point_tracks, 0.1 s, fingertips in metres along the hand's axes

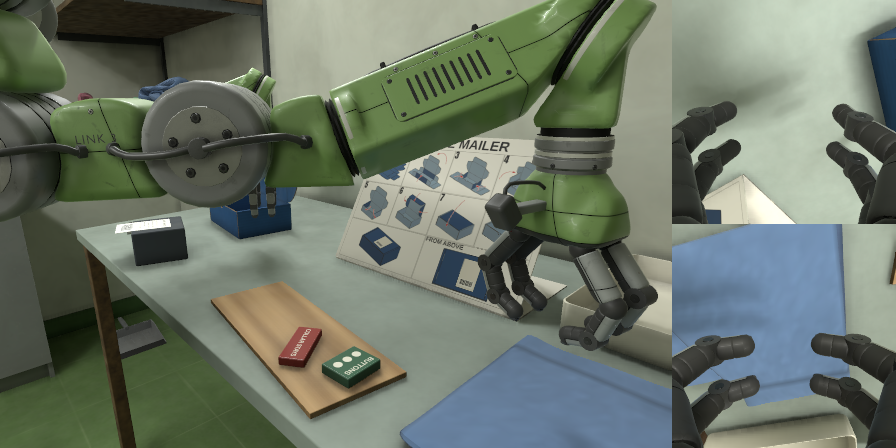R 203 97 421, 2 96 27, -50 -22 84, 40, tips 19 -28 130, 18 28 131, -18 28 131, -18 -28 131. L -164 -42 1023, 2 96 28, -10 -27 96, 78, tips 18 47 147, 18 -47 147, -18 -47 146, -18 47 147. Base. Camera 1141, -2 -96 -27
0: (565.3, 201.3, 0.389)
1: (581.2, 339.6, 0.396)
2: (523.4, 313.2, 0.447)
3 thumb: (0.019, -0.028, 0.130)
4 index: (0.018, 0.028, 0.131)
5 middle: (-0.018, 0.028, 0.131)
6 ring: (-0.018, -0.028, 0.131)
10: (259.5, 152.2, 0.990)
11: (264.3, 200.1, 1.070)
12: (262.1, 210.0, 0.976)
13 thumb: (0.018, 0.047, 0.147)
14 index: (0.018, -0.047, 0.147)
15 middle: (-0.018, -0.047, 0.146)
16 ring: (-0.018, 0.047, 0.147)
base: (0.000, 0.000, 0.000)

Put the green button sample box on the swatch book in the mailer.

0: (565.2, 201.1, 0.389)
1: (581.1, 339.5, 0.396)
2: (523.2, 313.0, 0.447)
10: (264.8, 154.9, 0.943)
11: (271.6, 205.0, 1.022)
12: (265.0, 215.8, 0.928)
13 thumb: (0.019, 0.047, 0.147)
15 middle: (-0.018, -0.046, 0.146)
